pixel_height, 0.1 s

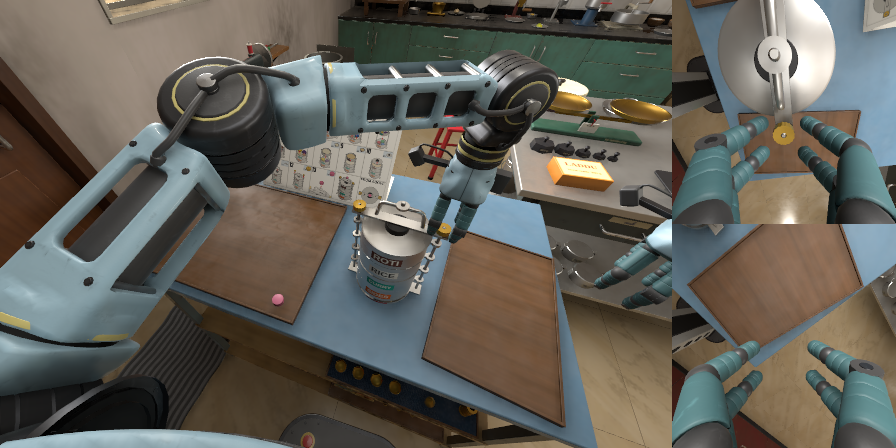R 441 350 197, 0 100 0, 85 0 53, 48, tips 19 -32 131, 19 32 131, -19 33 131, -19 -32 131. L 193 339 305, 0 100 0, 48 0 88, 32, tips 19 24 131, 19 -24 131, -19 -24 131, -19 24 131. Base. Head 16 48. Camera 582, 0 75 67, 100 0 0

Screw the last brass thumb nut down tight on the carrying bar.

R628280232500500500501t500500500i500500500m500501500r500500500 L448222245500451500502t500500500i500499500m500499500r500501500 B500500500
